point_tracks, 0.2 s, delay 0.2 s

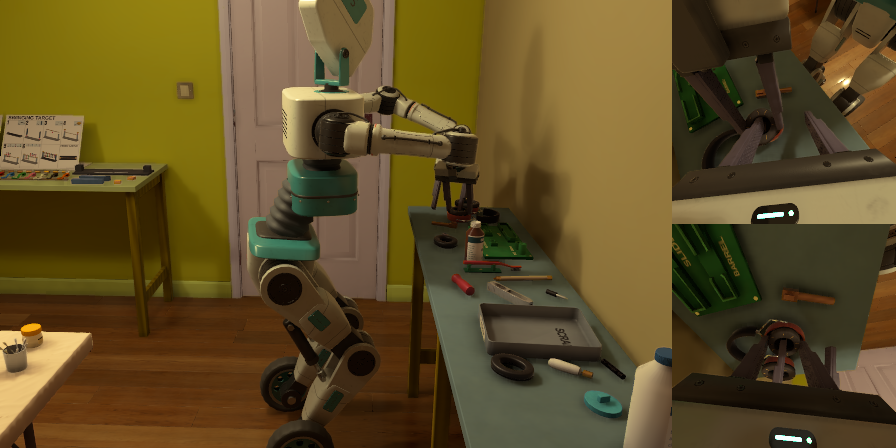R 400 -53 2071, 17 76 62, -90 -13 41, 58. L 364 -57 2093, -24 94 -26, -90 -12 41, 76. Base. Camera 608, 1 -95 -30
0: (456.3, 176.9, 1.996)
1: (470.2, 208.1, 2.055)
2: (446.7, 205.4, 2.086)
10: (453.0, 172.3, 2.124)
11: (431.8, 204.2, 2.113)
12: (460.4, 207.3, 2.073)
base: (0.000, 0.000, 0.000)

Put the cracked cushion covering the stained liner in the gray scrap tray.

0: (456.8, 173.6, 1.993)
1: (469.8, 205.0, 2.053)
2: (447.8, 202.4, 2.083)
10: (452.7, 174.8, 2.127)
11: (431.2, 206.5, 2.116)
12: (459.8, 210.0, 2.077)
